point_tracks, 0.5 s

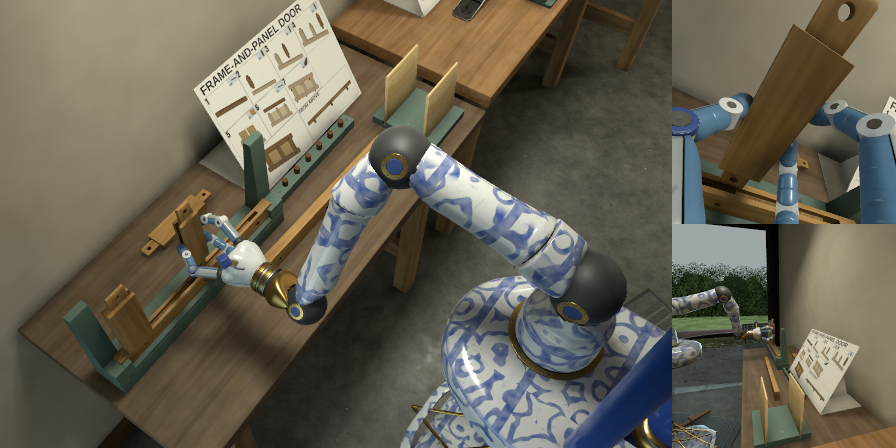R -260 22 1245, -83 -47 31, 56 -68 47, 44, tips 0 -37 146, 21 17 144, -21 17 144. Base. Camera 1242, 0 -57 -82
0: (246.5, 266.3, 1.208)
1: (184.5, 246.7, 1.230)
2: (207.3, 223.1, 1.261)
3: (0.000, -0.037, 0.146)
4: (0.021, 0.017, 0.144)
5: (-0.021, 0.017, 0.144)
base: (0.000, 0.000, 0.000)

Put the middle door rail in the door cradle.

0: (245.7, 269.3, 1.216)
1: (186.5, 247.7, 1.241)
2: (203.7, 229.2, 1.264)
3: (0.000, -0.021, 0.142)
4: (0.015, 0.007, 0.141)
5: (-0.014, 0.008, 0.141)
